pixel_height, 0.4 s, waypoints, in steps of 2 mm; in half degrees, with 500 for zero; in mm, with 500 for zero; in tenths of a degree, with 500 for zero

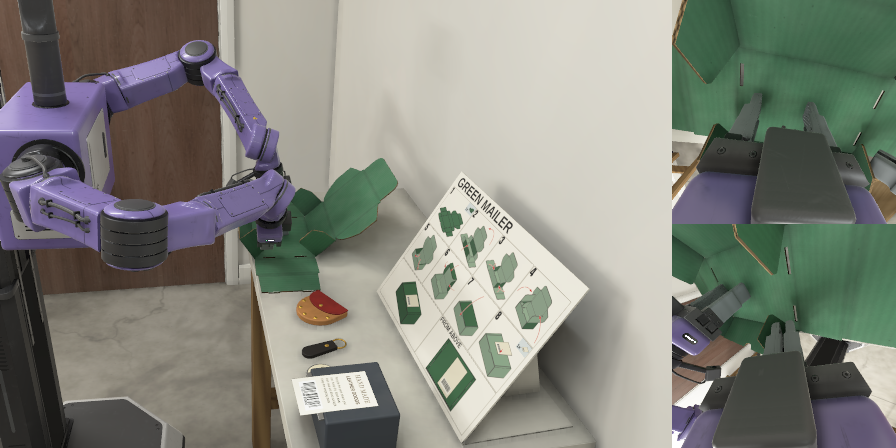R -113 677 1221, -9 81 58, 13 58 -80, 7. L -94 709 1370, 21 98 4, 16 0 -99, 61. Base. Camera 1606, 3 46 89, 100 -6 0

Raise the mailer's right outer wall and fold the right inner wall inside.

R280257464474500496519 L279225445500500501501 B500500500
